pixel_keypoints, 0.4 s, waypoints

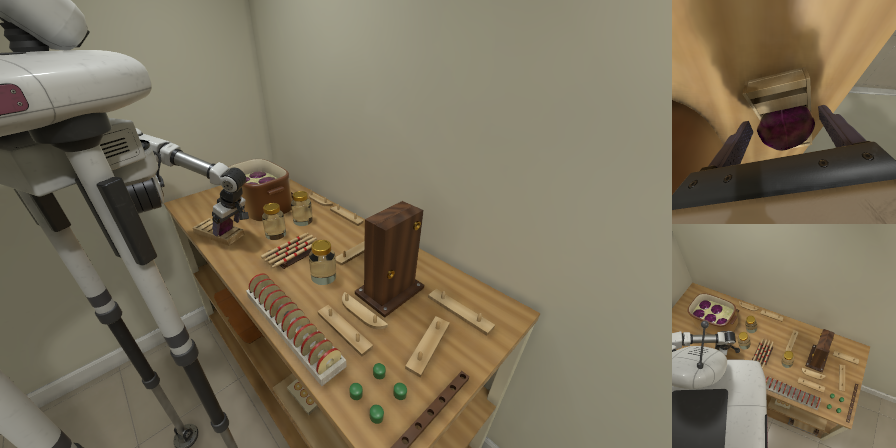R -408 6 1165, -33 67 67, -50 48 -73, 92. Base. Camera 1456, -4 -85 -53

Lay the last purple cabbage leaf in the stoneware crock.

R394468501400493498380512505 B500500500
